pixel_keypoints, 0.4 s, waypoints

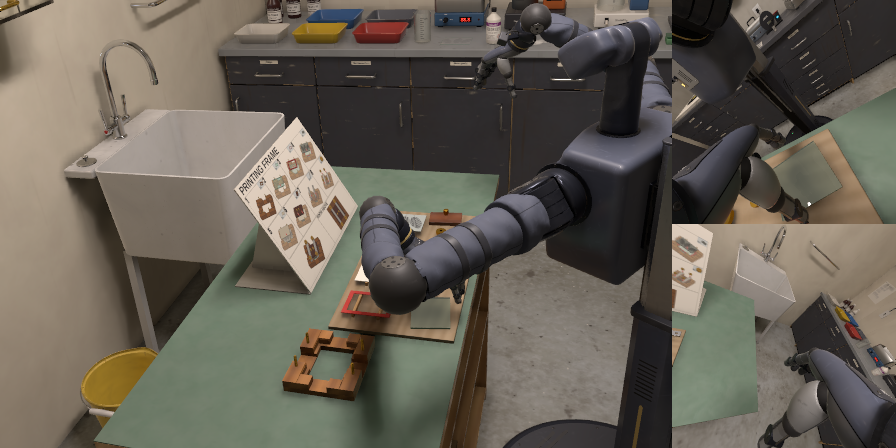R 419 -354 1907, 8 86 49, -65 -33 68, 96, tips 15 -12 123, 21 106 124, 4 106 125, -13 107 122, -28 104 102. L 204 153 1537, 10 86 49, -99 2 16, 95, tips 15 8 124, 24 -102 125, 6 -102 126, -10 -40 66, -21 -39 59. Base. Camera 966, -8 -86 -50

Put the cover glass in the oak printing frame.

R658231500 L591554511568624511618625511t500500500m500500500r500500499l500500500 B500500500
